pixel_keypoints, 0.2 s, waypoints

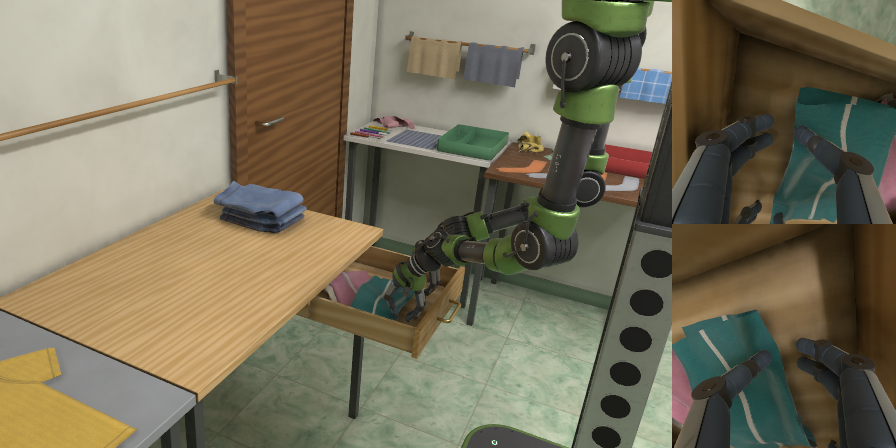R 249 192 1803, -15 88 46, 78 39 -48, 27, tips 0 -22 146, 12 21 146, -12 21 147. L 184 245 1652, -11 89 44, -95 -23 23, 22, tips 0 20 146, 12 -19 147, -12 -19 147. Base. Camera 1631, 5 -91 -41

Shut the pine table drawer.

R591540498576586498590596497t500499500i500500500m500500500 L572572498558625499576632497t500500500i500500500m500500500 B500500500
